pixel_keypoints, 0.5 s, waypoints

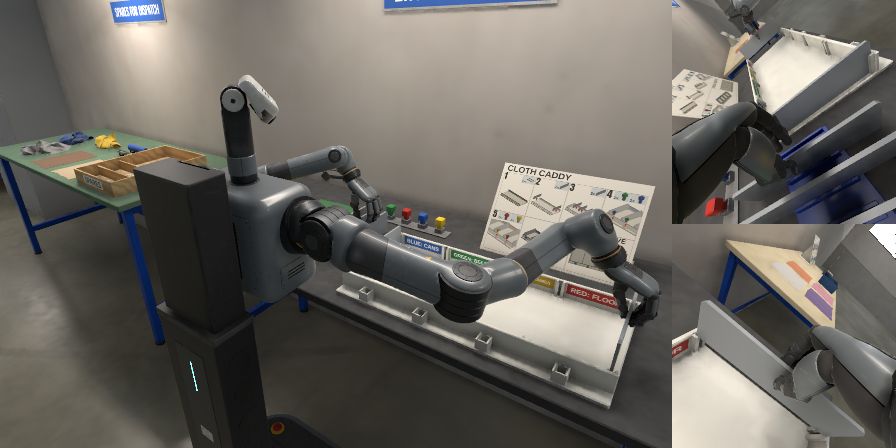R 644 197 961, 7 90 42, 83 18 -52, 0, tips 17 38 123, 24 55 124, 6 54 125, -13 52 120. L 94 -18 1481, 3 90 43, -78 -24 58, 23, tips 17 -27 124, 25 -67 125, 6 -66 124, -14 -66 121. Base. Camera 728, -4 -90 -43

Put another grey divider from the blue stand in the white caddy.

R802568504782635505797640502t504531485i498480490m500490495r500496498 L526441499521487501533494497t499500500i500500500m500500500r500500500
